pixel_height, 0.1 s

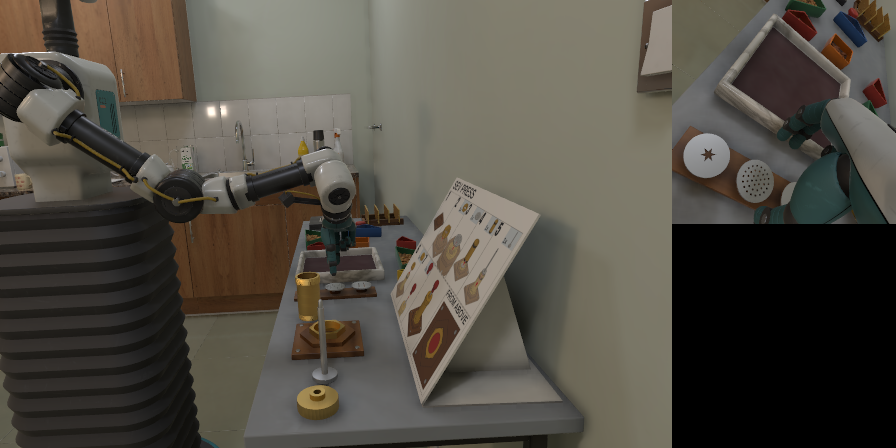R -23 306 996, 0 100 -1, 0 1 100, 66, tips 15 6 124, 23 87 126, 6 87 125, -10 40 66, -21 40 59. Base. Camera 383, -1 21 98, 100 5 0

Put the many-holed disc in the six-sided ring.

R333275048501500499493t501506500i500498500m500497500r500500499l499500499 B500500500
